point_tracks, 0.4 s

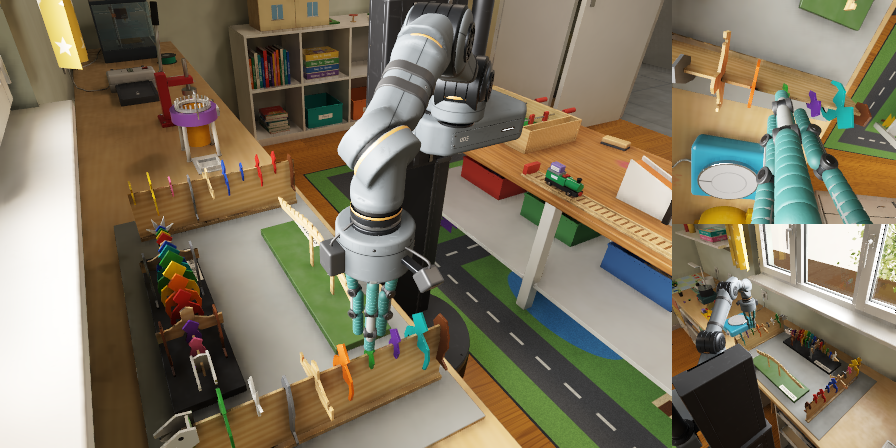R 50 160 681, 0 83 56, 7 -56 82, 24. Base. Camera 710, 0 -83 -56
0: (371.9, 268.4, 0.613)
1: (368.5, 341.8, 0.663)
2: (368.7, 319.6, 0.699)
base: (0.000, 0.000, 0.000)

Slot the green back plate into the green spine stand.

0: (370.9, 270.4, 0.616)
1: (367.7, 343.5, 0.666)
2: (367.8, 321.4, 0.702)
